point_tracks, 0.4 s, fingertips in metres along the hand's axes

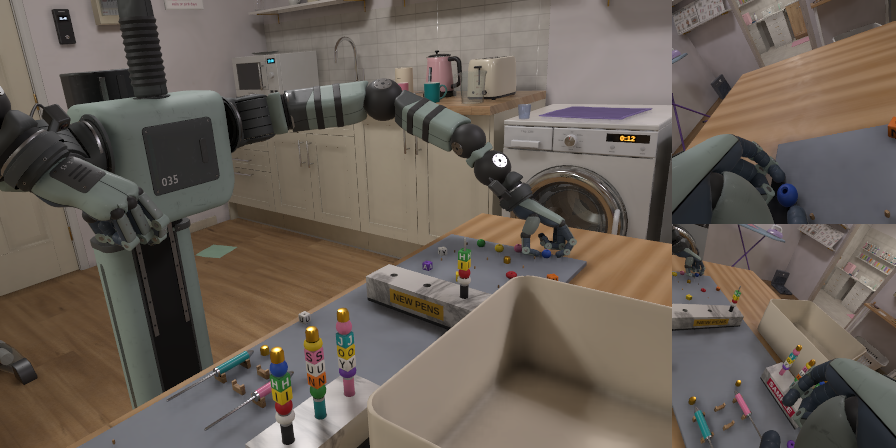R -218 23 572, 18 77 61, 95 3 -32, 16, tips 14 19 90, 14 59 92, 5 36 63, -8 34 55. L 394 65 966, -3 99 -10, -97 0 23, 16, tips 14 -20 90, 14 -59 92, 5 -37 62, -8 -34 55. Base. Camera 410, -8 -94 -32
0: (85.4, 150.7, 0.499)
1: (124.1, 243.1, 0.578)
2: (151.0, 244.3, 0.566)
3 thumb: (0.014, 0.019, 0.090)
4 index: (0.014, 0.059, 0.092)
5 middle: (0.005, 0.036, 0.063)
6 ring: (-0.008, 0.034, 0.055)
10: (545.4, 194.0, 0.978)
11: (536.2, 257.5, 0.970)
12: (556.5, 257.8, 0.962)
13 thumb: (0.014, -0.020, 0.090)
14 index: (0.014, -0.059, 0.092)
15 middle: (0.005, -0.037, 0.062)
16 ring: (-0.008, -0.034, 0.055)
base: (0.000, 0.000, 0.000)

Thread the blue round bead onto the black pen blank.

0: (85.5, 151.0, 0.498)
1: (124.3, 243.3, 0.578)
2: (151.2, 244.6, 0.566)
10: (545.5, 194.2, 0.978)
11: (538.5, 257.8, 0.969)
12: (554.1, 258.1, 0.963)
13 thumb: (0.014, -0.025, 0.090)
14 index: (0.015, -0.052, 0.092)
15 middle: (0.005, -0.037, 0.061)
